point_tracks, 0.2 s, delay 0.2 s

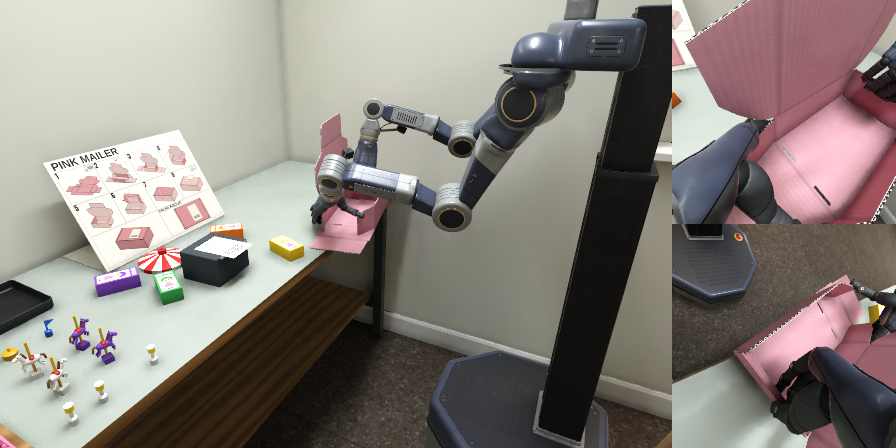R 98 -150 1488, -15 61 78, -7 78 -62, 0, tips 16 34 124, 21 58 125, 5 38 109, -12 54 121, -28 57 109. L 19 -22 1280, 51 58 63, 76 4 -65, 96, tips 15 29 113, 21 -124 112, 4 -124 113, -12 -120 114, -28 -117 93. Base. Camera 1324, -2 -91 -41
0: (371.3, 153.0, 1.395)
1: (363.9, 176.8, 1.494)
2: (363.8, 181.0, 1.482)
3: (0.016, 0.034, 0.124)
4: (0.021, 0.058, 0.125)
5: (0.005, 0.038, 0.109)
6: (-0.012, 0.054, 0.121)
7: (-0.028, 0.057, 0.109)
10: (319.5, 189.5, 1.204)
11: (357.2, 215.9, 1.242)
12: (326.7, 214.9, 1.318)
13: (0.015, 0.029, 0.113)
14: (0.021, -0.124, 0.112)
15: (0.004, -0.124, 0.113)
16: (-0.012, -0.120, 0.114)
17: (-0.028, -0.117, 0.093)
base: (0.000, 0.000, 0.000)

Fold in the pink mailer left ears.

0: (371.4, 159.2, 1.408)
1: (364.9, 182.5, 1.508)
2: (364.8, 187.0, 1.494)
3: (0.016, 0.041, 0.122)
4: (0.021, 0.056, 0.124)
5: (0.004, 0.057, 0.124)
10: (319.4, 189.9, 1.207)
11: (357.1, 216.2, 1.244)
12: (326.8, 215.3, 1.320)
13: (0.015, 0.027, 0.113)
14: (0.021, -0.120, 0.115)
15: (0.004, -0.125, 0.113)
16: (-0.012, -0.119, 0.114)
17: (-0.028, -0.116, 0.094)
